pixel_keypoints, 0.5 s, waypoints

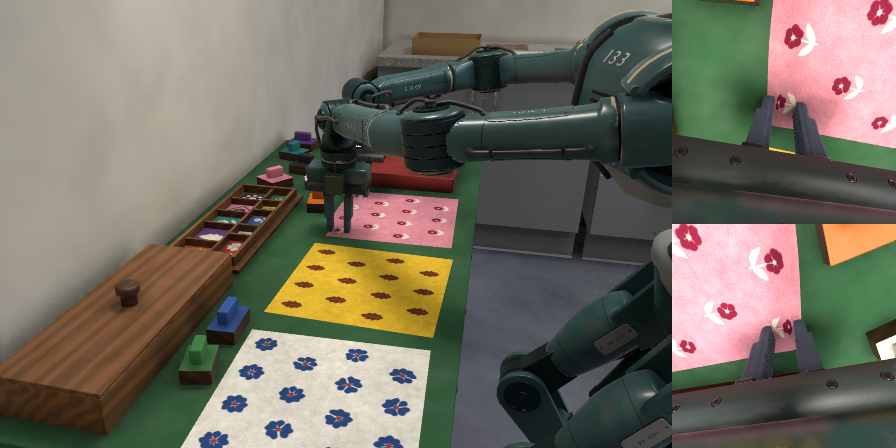R 49 -73 1373, 0 92 40, -98 -9 20, 22. L 5 2 1199, 0 91 40, 97 9 -21, 22. Base. Camera 490, 0 -92 -40

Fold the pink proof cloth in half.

R525372500531453501517450500 L505413501514505501497503499 B500500500
